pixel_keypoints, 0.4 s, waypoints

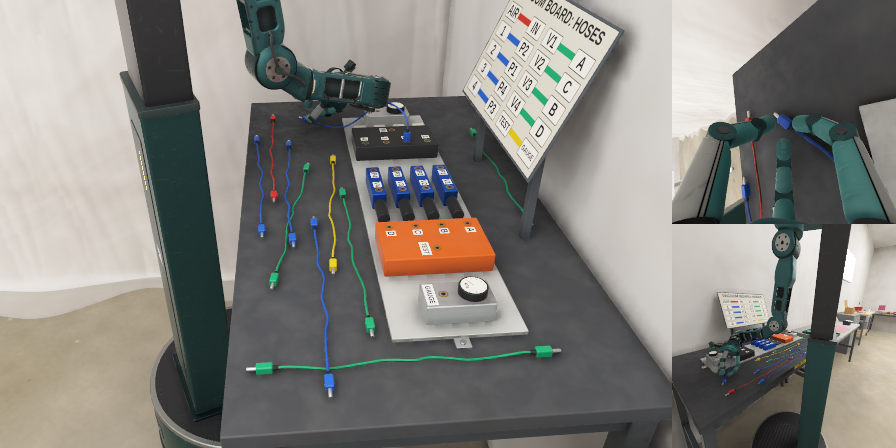R -58 -293 1580, -49 31 82, 48 88 -4, 25, tips 0 -21 152, 18 10 152, -18 10 152. Base. Camera 647, 0 -84 -54

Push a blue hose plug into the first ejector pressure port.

R493303512469328511475346511t500504500i497498500m504498500 B500500500
